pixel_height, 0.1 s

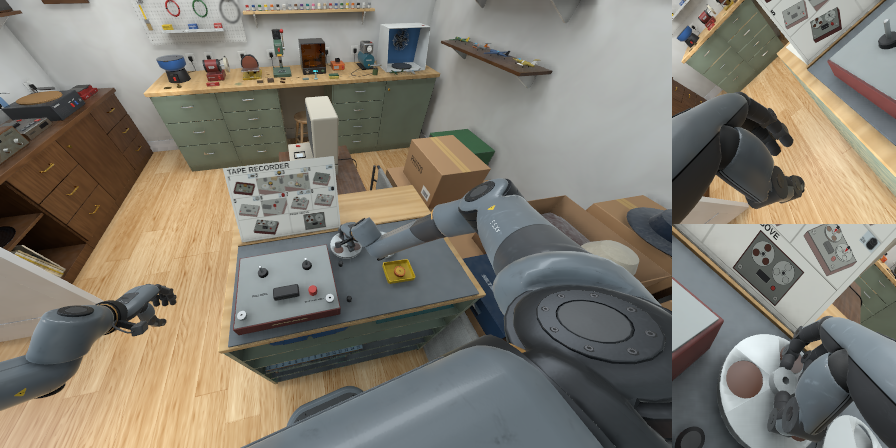R 44 729 536, 0 100 0, -29 0 96, 12, tips 17 26 107, 26 65 109, 6 44 72, -13 40 63. L -458 603 221, 0 100 -1, 14 0 -99, 35, tips 17 -21 124, 26 -73 125, 6 -72 124, -15 -72 121. Base. Head -19 49. Camera 753, 0 75 66, 100 0 0

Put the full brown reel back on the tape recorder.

R345239053500500500488t502514495i499486494m500500498r500500498 L164310150t500500500i500500500m500500500r500500500 B500500500
